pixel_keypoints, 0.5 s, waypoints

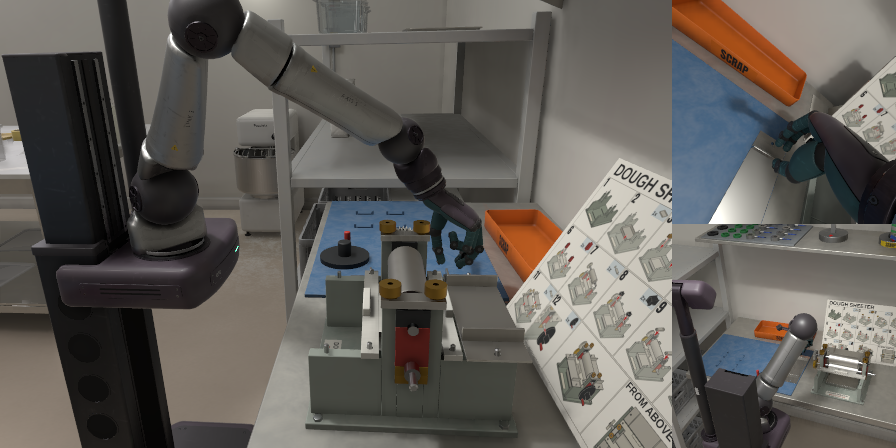R 208 62 909, -7 94 34, 99 10 -7, 17, tips 15 31 125, 24 63 126, 7 63 125, -10 40 66, -21 39 60. Base. Camera 439, -2 -94 -34

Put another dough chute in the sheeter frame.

R622487515601577514623581515t500500500i500500500m500500500r500500500l500500500
